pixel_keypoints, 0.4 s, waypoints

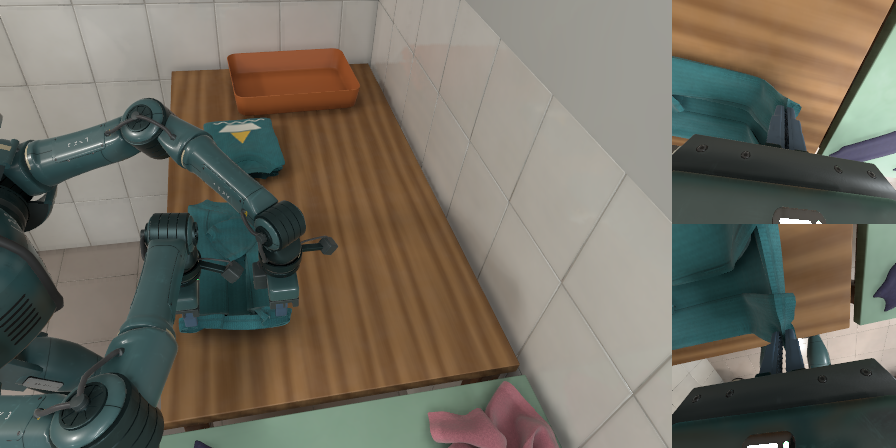R -253 161 898, -7 71 71, 18 70 -69, 6. L -99 149 925, -7 71 70, 19 70 -68, 2. Base. Camera 869, 6 -71 -70

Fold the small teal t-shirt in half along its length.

R341533489352592492352614488 L442519489443594492441583488 B500500500
